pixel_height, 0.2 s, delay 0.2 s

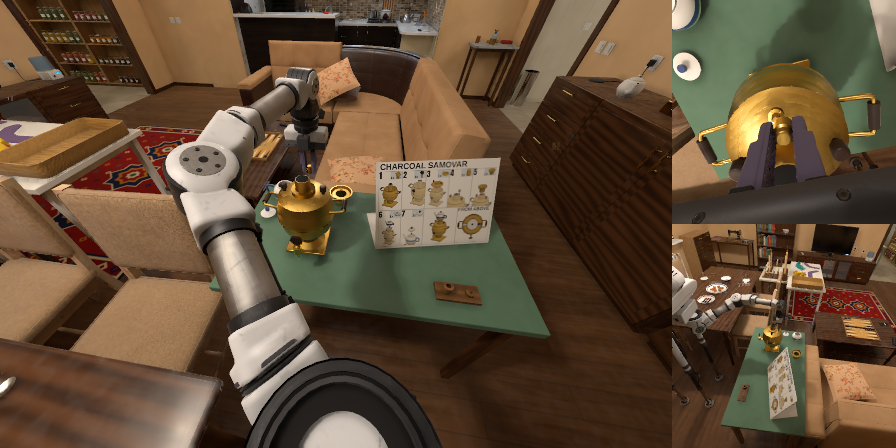R -80 380 615, -1 100 -2, 99 0 -16, 17. Base. Camera 659, 0 71 70, 100 0 0

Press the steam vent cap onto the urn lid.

R305169271500499500483 B500500500
